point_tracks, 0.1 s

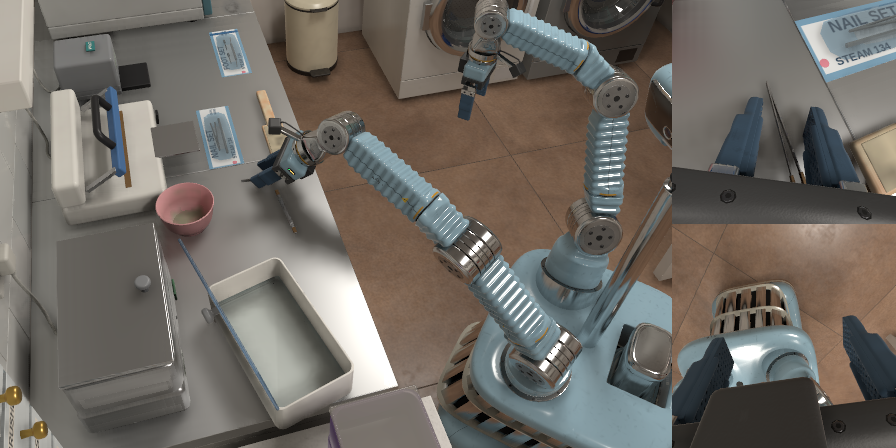R 322 -288 1537, -2 65 76, 48 -66 58, 94. L -154 -105 1358, -73 29 61, 24 -73 64, 36. Camera 1891, 2 -65 -76
0: (481.2, 57.7, 1.447)
1: (462.7, 114.3, 1.504)
2: (480.0, 87.7, 1.570)
10: (301.7, 151.6, 1.284)
11: (265.2, 163.4, 1.376)
12: (257.0, 181.7, 1.340)

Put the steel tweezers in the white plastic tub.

0: (481.3, 57.7, 1.447)
1: (462.7, 114.3, 1.504)
2: (480.0, 87.7, 1.571)
10: (301.8, 151.6, 1.285)
11: (262.8, 169.2, 1.365)
12: (259.8, 175.8, 1.352)
